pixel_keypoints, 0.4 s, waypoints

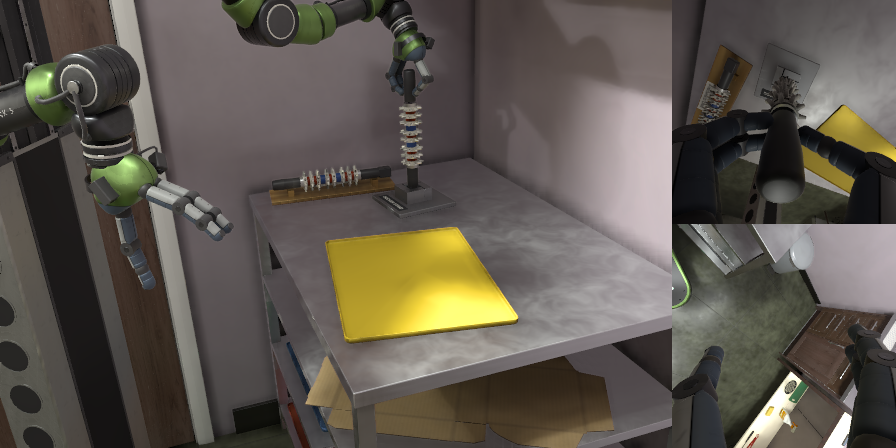R -199 38 856, 60 79 14, 74 -48 -48, 126, tips 0 -75 146, 12 74 147, -12 74 147. L 178 -308 1604, 6 91 40, 61 28 -74, 21, tips 0 20 128, 12 -18 130, -12 -18 130. Base. Camera 1435, -7 -92 -39

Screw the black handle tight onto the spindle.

R285432500i500500500m500500500 L571231500577310496568304503t500505501i500497500m500497500 B500500500
